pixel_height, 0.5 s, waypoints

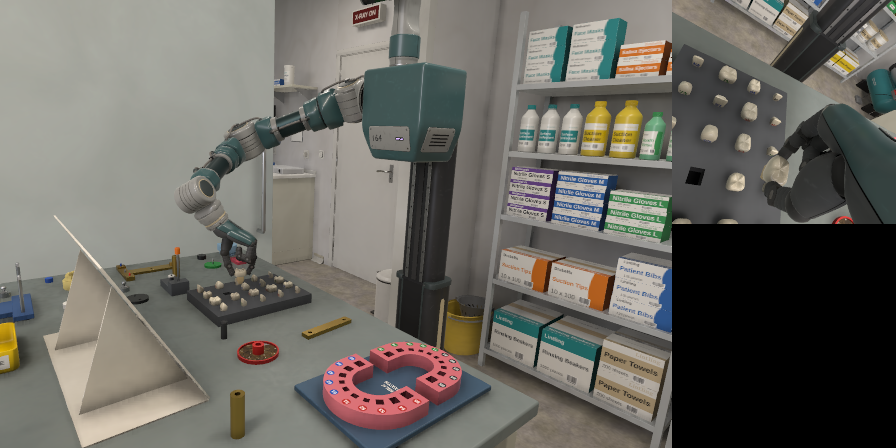R -227 350 1029, 0 100 -1, 93 1 37, 13, tips 15 28 124, 16 68 125, 6 44 67, -10 40 59, -21 40 53. Base. Camera 459, 1 21 98, 100 -4 0

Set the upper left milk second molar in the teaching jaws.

R276281124500563499487t501507498i501494498m500501496r500501498l500501499 B500500500
